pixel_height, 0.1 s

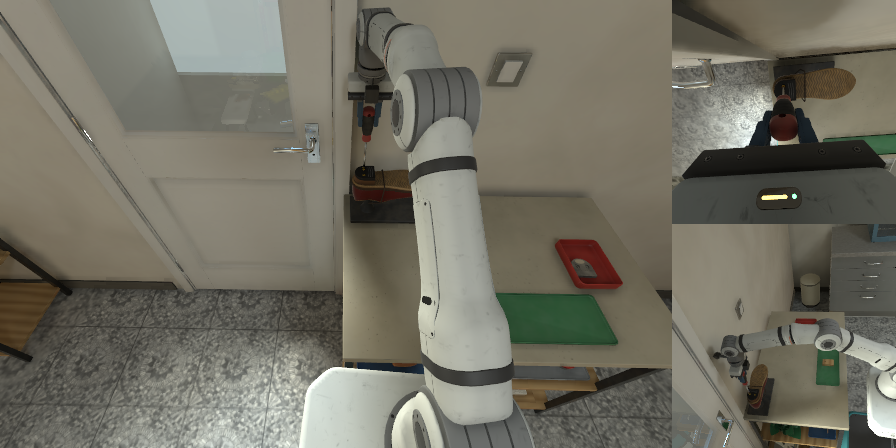R 85 471 746, 1 100 3, 100 -1 -1, 31. Base. Head 5 50. Camera 820, 0 77 64, 100 0 0

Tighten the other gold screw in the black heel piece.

R366121344500564502491 B500500500 E500499
